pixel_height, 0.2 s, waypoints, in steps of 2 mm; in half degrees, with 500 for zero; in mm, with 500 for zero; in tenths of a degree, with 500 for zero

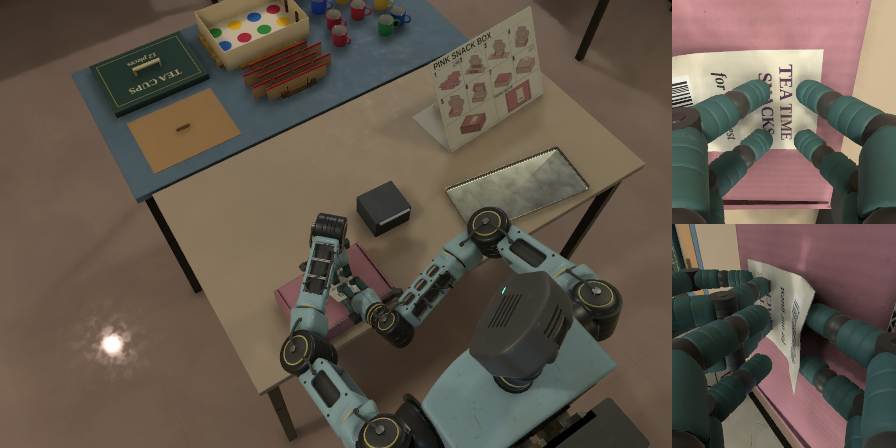R 3 1351 629, -46 57 68, 32 82 -48, 20, tips 18 -16 131, 19 20 131, -19 17 131, -19 -16 131. L -39 1365 695, 0 100 1, -55 -1 84, 15, tips 19 15 131, 19 -16 131, -19 -15 131, -19 15 131. Base. Camera 2224, -2 85 52, 100 2 0

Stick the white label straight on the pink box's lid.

R350293437500500500498t500500500i500497500m500499500r500500500 L332272425499500500506t500503501i500498501m500496502r500505501 B500500500
